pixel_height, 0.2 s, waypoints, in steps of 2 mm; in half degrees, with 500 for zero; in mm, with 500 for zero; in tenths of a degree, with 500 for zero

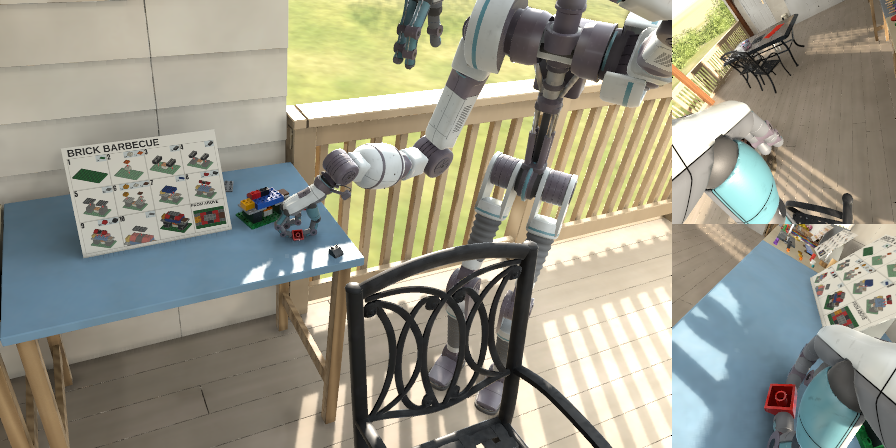R -54 1022 1449, -6 100 -6, -98 -7 -21, 14, tips 24 34 133, 26 81 135, 9 56 79. L 180 325 1098, 0 100 0, 54 0 84, 119, tips 21 14 152, 30 -130 154, 6 -130 154. Base. Camera 1803, 4 56 83, 100 -7 0

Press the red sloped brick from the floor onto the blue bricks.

R295235391500500500498t501500500i500499500m500500500 L419046739i500500500m500500500 B500500500
